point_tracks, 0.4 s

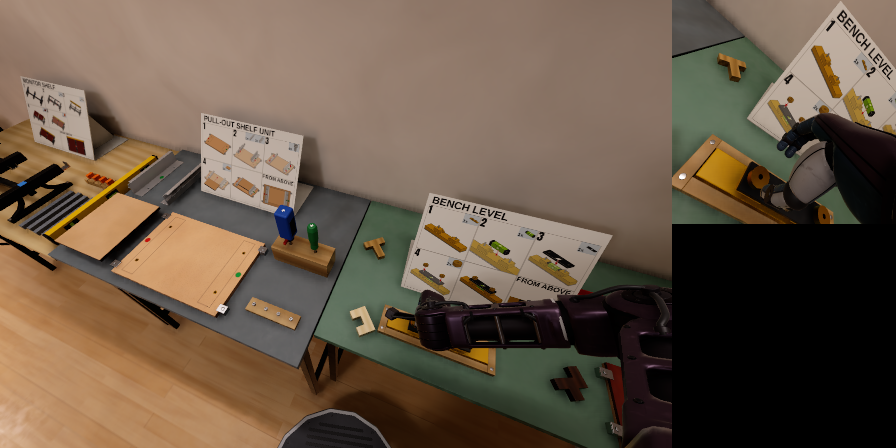R 208 222 663, 0 64 77, 46 -68 57, 42, tips 13 12 104, 20 67 105, 5 66 105, -8 34 56, -18 33 50. Base. Camera 1585, 0 -64 -77
0: (433.2, 291.3, 0.571)
1: (415.9, 324.4, 0.645)
2: (423.0, 302.5, 0.681)
3: (0.013, 0.012, 0.104)
4: (0.020, 0.067, 0.105)
5: (0.005, 0.066, 0.105)
6: (-0.008, 0.034, 0.056)
7: (-0.018, 0.033, 0.050)
base: (0.000, 0.000, 0.000)

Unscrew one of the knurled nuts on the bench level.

0: (430.8, 295.2, 0.584)
1: (412.8, 324.9, 0.662)
2: (422.7, 307.8, 0.690)
3: (0.013, 0.020, 0.104)
4: (0.020, 0.063, 0.105)
5: (0.005, 0.063, 0.105)
6: (-0.008, 0.034, 0.054)
